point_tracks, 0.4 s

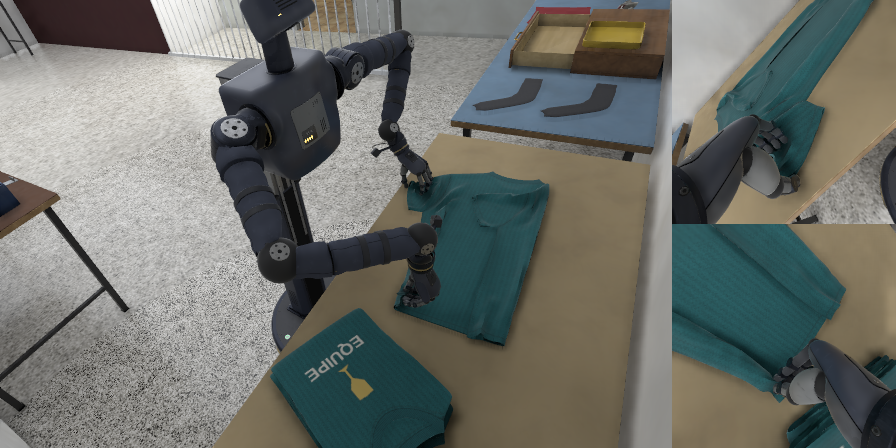R 194 175 1100, -41 43 80, 76 65 5, 0, tips 15 38 126, 21 52 126, 4 52 126, -12 47 122, -28 49 109. L 276 -127 1489, 15 74 65, -73 -36 58, 52, tips 15 -14 124, 21 -81 126, 4 -80 125, -13 -79 122, -27 -82 109. Base. Camera 942, -15 -74 -66
0: (437.2, 274.8, 1.004)
1: (406.3, 287.6, 1.100)
2: (412.1, 292.5, 1.100)
3: (0.015, 0.038, 0.126)
4: (0.021, 0.052, 0.126)
5: (0.004, 0.052, 0.126)
6: (-0.012, 0.047, 0.122)
7: (-0.028, 0.049, 0.109)
10: (411.9, 158.5, 1.410)
11: (404.6, 183.9, 1.510)
12: (421.6, 190.3, 1.468)
13: (0.015, -0.014, 0.124)
14: (0.021, -0.081, 0.126)
15: (0.004, -0.080, 0.125)
16: (-0.013, -0.079, 0.122)
17: (-0.027, -0.082, 0.109)
base: (0.000, 0.000, 0.000)

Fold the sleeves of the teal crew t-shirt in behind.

0: (437.2, 274.7, 1.004)
1: (406.4, 287.6, 1.100)
2: (412.1, 292.5, 1.101)
3: (0.022, 0.086, 0.097)
4: (0.018, 0.025, 0.112)
5: (0.005, 0.038, 0.118)
6: (-0.012, 0.048, 0.122)
10: (412.5, 159.1, 1.411)
11: (406.4, 184.9, 1.507)
12: (420.5, 190.2, 1.473)
13: (0.015, -0.020, 0.124)
14: (0.021, -0.073, 0.126)
15: (0.004, -0.072, 0.125)
16: (-0.013, -0.070, 0.122)
17: (-0.027, -0.075, 0.109)
